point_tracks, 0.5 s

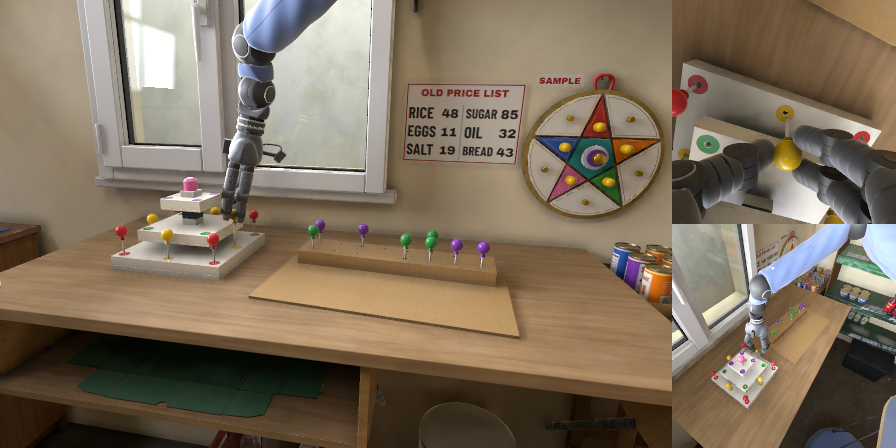R -226 -30 959, -23 95 24, 7 26 -96, 13, tips 0 -18 176, 15 17 178, -15 18 178. Base. Camera 1196, 2 -96 -26
0: (244.1, 157.4, 0.931)
1: (235.8, 208.1, 0.975)
2: (233.5, 211.4, 0.943)
3: (0.000, -0.018, 0.176)
4: (0.015, 0.017, 0.178)
5: (-0.015, 0.018, 0.178)
base: (0.000, 0.000, 0.000)

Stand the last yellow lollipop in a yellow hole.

0: (244.7, 161.7, 0.936)
1: (236.6, 212.6, 0.975)
2: (235.2, 214.8, 0.955)
3: (0.000, -0.010, 0.173)
4: (0.015, 0.011, 0.176)
5: (-0.015, 0.009, 0.175)
